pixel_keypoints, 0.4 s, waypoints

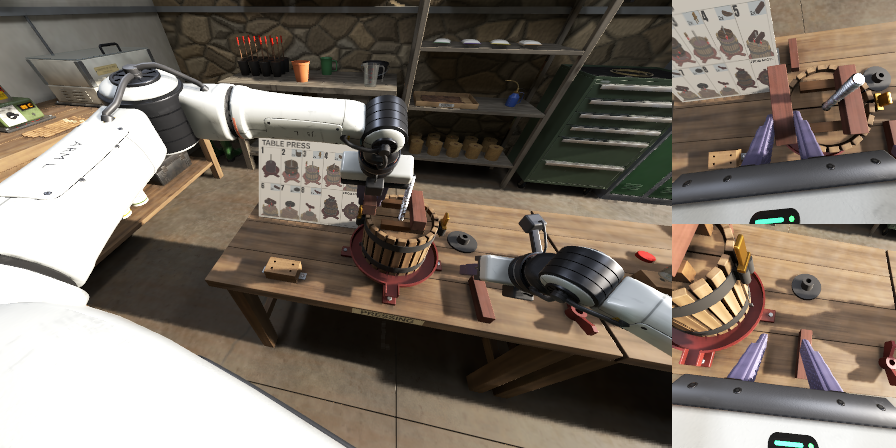R 349 118 546, 12 19 97, 98 14 -14, 57. L 84 -61 560, 7 29 95, 99 10 -10, 31. Base. Camera 615, 0 -72 -70

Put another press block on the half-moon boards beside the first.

R686622551637605540670614541 L562443524562476519545473519
